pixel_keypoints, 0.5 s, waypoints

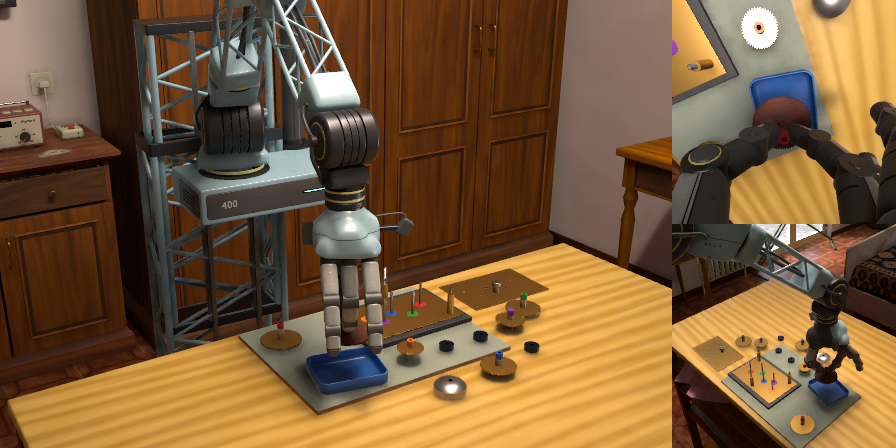R 18 141 1298, 3 96 29, 9 29 -95, 5, tips 0 -15 176, 30 95 176, 0 13 178, -30 95 176. Camera 699, -1 -94 -35

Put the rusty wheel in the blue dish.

R505551501507657499507665503t500512494i500500500m500480491r500500500
